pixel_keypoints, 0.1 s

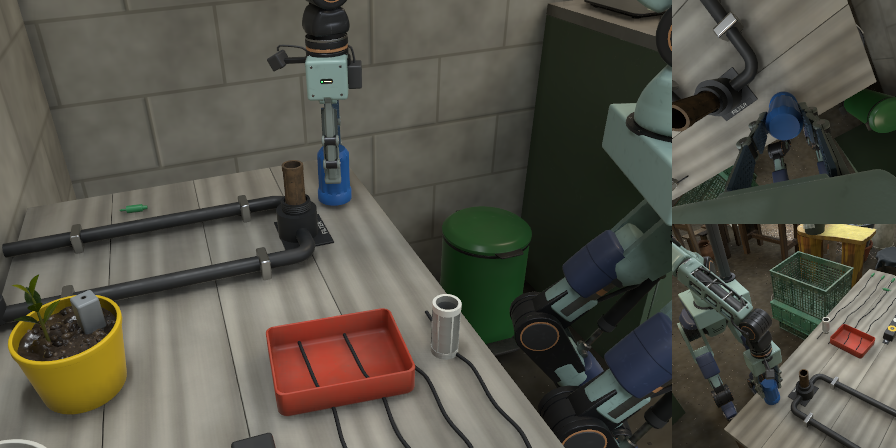R -4 -101 1003, 5 86 51, 4 -51 86, 51. Base. Camera 497, -5 -86 -51

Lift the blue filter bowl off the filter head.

R492310505495427509497403501
